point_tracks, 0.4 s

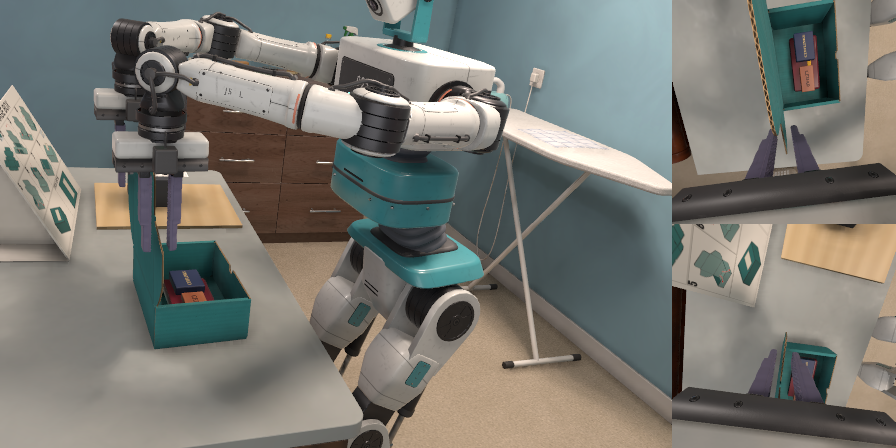R -384 -85 1214, -12 92 37, 91 -5 42, 27. L -270 26 978, -12 92 37, 91 -5 42, 26. Base. Camera 625, 14 -92 -37
0: (131.9, 115.7, 1.169)
1: (118.5, 178.3, 1.204)
2: (144.4, 177.8, 1.224)
10: (159.5, 165.1, 0.934)
11: (173.3, 239.5, 0.988)
12: (142.3, 241.3, 0.969)
base: (0.000, 0.000, 0.000)

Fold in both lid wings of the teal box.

0: (136.0, 117.6, 1.172)
1: (124.7, 179.1, 1.213)
2: (146.5, 180.4, 1.221)
10: (164.0, 167.1, 0.938)
11: (174.0, 239.9, 0.994)
12: (150.0, 243.9, 0.971)
